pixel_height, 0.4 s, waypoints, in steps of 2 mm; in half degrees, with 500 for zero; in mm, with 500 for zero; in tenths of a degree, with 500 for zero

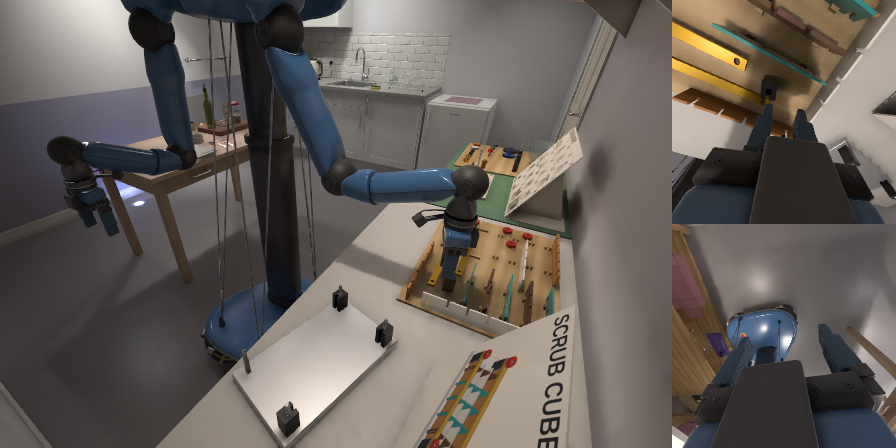R -675 485 757, 0 100 0, -90 0 43, 94. L 275 484 581, 0 100 -1, -26 -1 -97, 32. Base. Camera 1400, 1 53 85, 100 -1 0

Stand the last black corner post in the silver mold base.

R100225458 L451269447500498499500 B500500500
